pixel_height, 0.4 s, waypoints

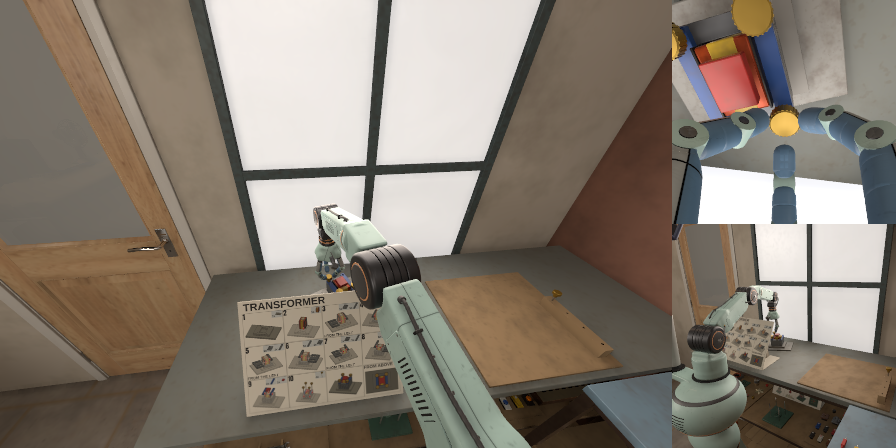R -27 613 618, 1 100 0, -97 1 24, 26, tips 0 -21 146, 18 10 146, -18 11 146. Base. Camera 734, 0 53 85, 100 0 0

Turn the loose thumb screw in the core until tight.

R328272122499399500494t500503499i495497498m505497498 B500499500
